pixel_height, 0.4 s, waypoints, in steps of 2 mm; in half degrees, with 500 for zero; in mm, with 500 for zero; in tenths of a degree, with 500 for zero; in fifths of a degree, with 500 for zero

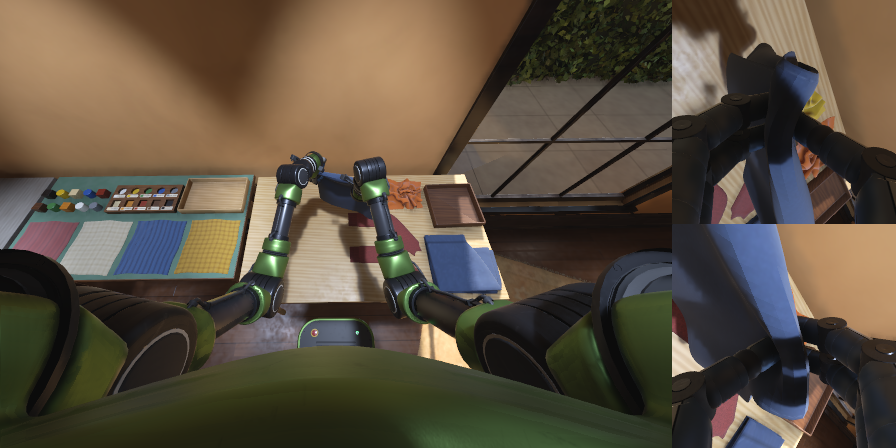R 114 692 535, 22 69 69, 40 -70 58, 2, tips 0 -8 141, 12 11 145, -12 12 145. L -63 691 593, 15 88 45, 46 -46 75, 2, tips 0 8 142, 12 -11 144, -12 -10 144. Base. Head 0 62. Camera 1820, 0 88 47, 100 0 0

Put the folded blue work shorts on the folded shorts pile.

R364184564500500500498t500521488i500480490m500479490 L319172564500500500498t500478487i500520490m500518491 B496484504
